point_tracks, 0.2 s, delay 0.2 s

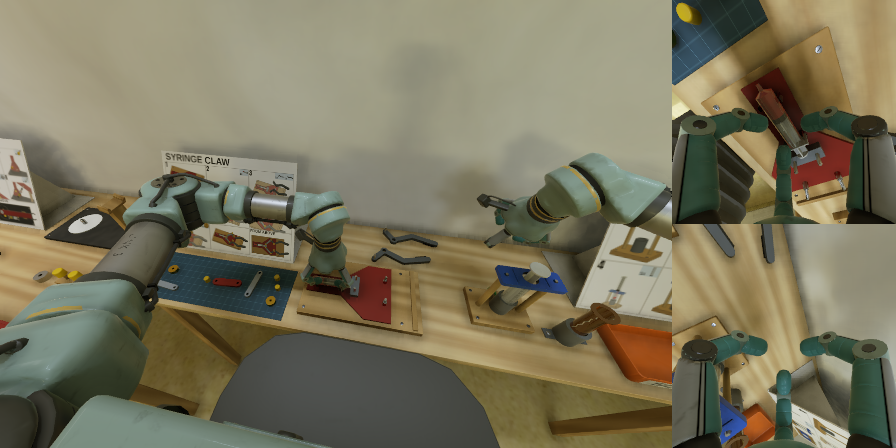R 409 24 557, 16 34 93, 83 -55 6, 40, tips 0 -28 133, 24 14 132, -24 14 132. L -18 146 607, 0 71 71, 15 -70 70, 40, tips 0 29 132, 24 -14 133, -24 -14 133. Base. Camera 581, 0 -71 -71
0: (532.5, 214.4, 0.445)
1: (491.3, 239.5, 0.555)
2: (510.5, 226.1, 0.558)
3: (0.000, -0.028, 0.133)
4: (0.024, 0.014, 0.132)
5: (-0.024, 0.014, 0.132)
10: (326.9, 249.7, 0.522)
11: (330.0, 268.1, 0.628)
12: (326.3, 287.4, 0.586)
13: (0.000, 0.029, 0.132)
14: (0.024, -0.014, 0.133)
15: (-0.024, -0.014, 0.133)
base: (0.000, 0.000, 0.000)

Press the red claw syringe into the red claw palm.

0: (532.4, 214.3, 0.446)
1: (491.3, 239.5, 0.555)
2: (510.6, 226.0, 0.558)
3: (0.000, -0.029, 0.133)
10: (327.0, 249.7, 0.522)
11: (329.3, 271.5, 0.620)
12: (327.0, 283.6, 0.594)
13: (0.000, 0.016, 0.133)
14: (0.013, -0.007, 0.133)
15: (-0.013, -0.007, 0.133)
